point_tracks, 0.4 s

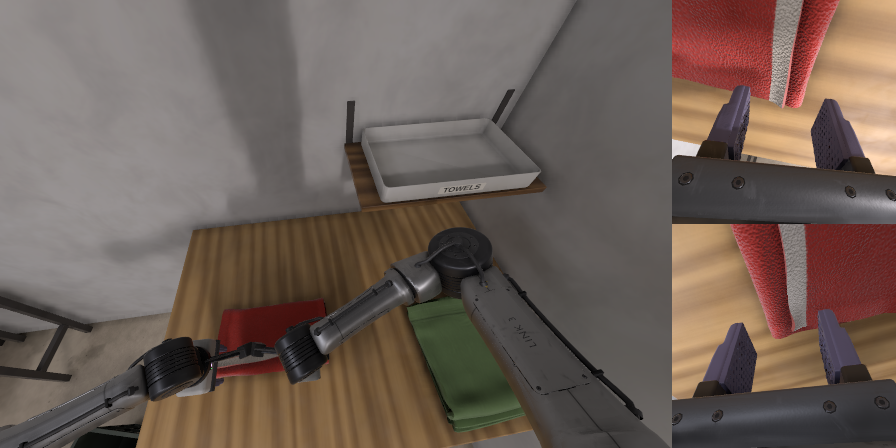R -64 311 575, -1 49 87, -10 -87 49, 54. L -281 329 562, -2 49 87, 10 87 -49, 54. Base. Camera 724, 0 -61 -80
0: (303.1, 352.5, 0.471)
1: (309.0, 372.0, 0.557)
2: (307.4, 336.6, 0.593)
10: (187.9, 365.5, 0.458)
11: (212.0, 383.4, 0.544)
12: (216.4, 346.7, 0.580)
base: (0.000, 0.000, 0.000)

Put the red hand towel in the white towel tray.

0: (302.1, 351.6, 0.493)
1: (308.1, 373.0, 0.576)
2: (306.3, 335.7, 0.617)
10: (193.3, 365.8, 0.478)
11: (215.5, 384.2, 0.563)
12: (219.9, 347.2, 0.602)
